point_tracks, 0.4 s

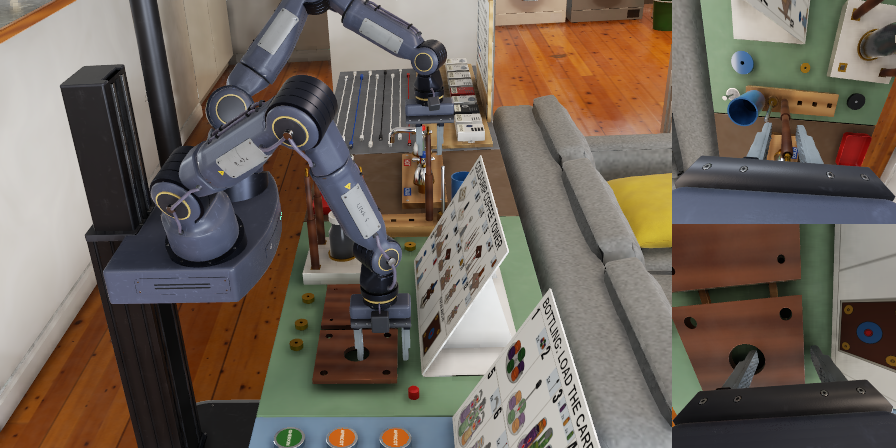R 90 246 1481, 7 88 46, 99 -3 -10, 75. L 224 -178 1850, 6 88 47, -100 2 10, 34. Base. Camera 933, -7 -88 -46
0: (379.1, 298.8, 1.425)
1: (357.3, 351.8, 1.486)
2: (406.9, 351.3, 1.476)
10: (428.4, 100.2, 1.794)
11: (417.4, 148.6, 1.852)
12: (440.2, 147.9, 1.847)
base: (0.000, 0.000, 0.000)

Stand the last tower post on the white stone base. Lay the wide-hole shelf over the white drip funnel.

0: (379.0, 299.3, 1.425)
1: (365.6, 352.1, 1.483)
2: (398.4, 351.8, 1.477)
10: (428.1, 100.6, 1.795)
11: (424.5, 148.9, 1.851)
12: (433.0, 148.6, 1.849)
